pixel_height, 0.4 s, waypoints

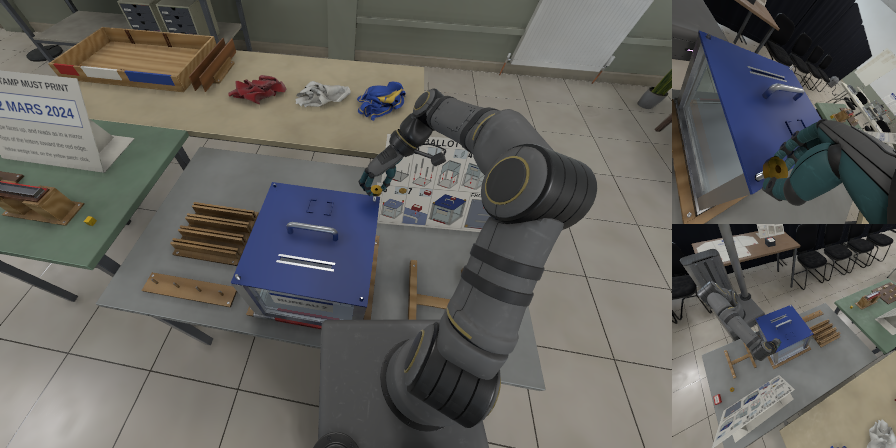R 102 533 465, 0 100 -1, -95 0 -32, 21, tips 13 23 104, 18 58 105, 3 56 105. Base. Head 0 56. Camera 819, 0 83 56, 100 0 0

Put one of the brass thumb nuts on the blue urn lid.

R375191274501501500485t502517494i499489497m501495498
